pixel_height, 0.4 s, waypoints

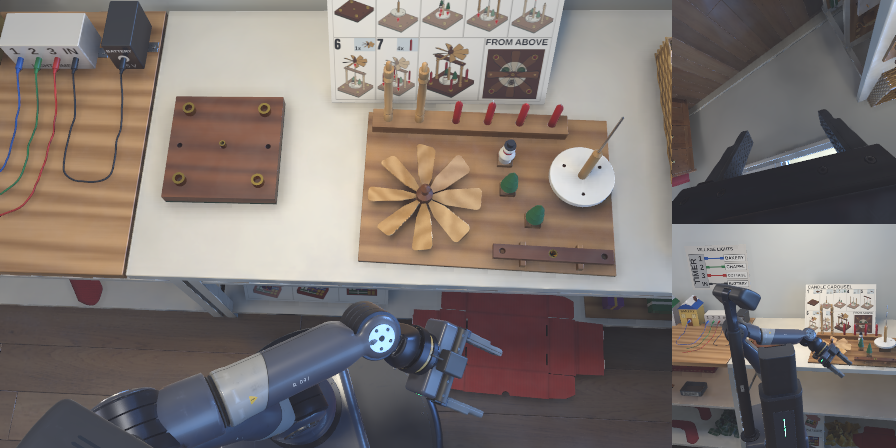R 155 1041 112, 77 59 -25, 36 -8 93, 87. Base. Camera 1156, -7 94 34, 100 7 0

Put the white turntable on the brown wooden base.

R491360118529514500469
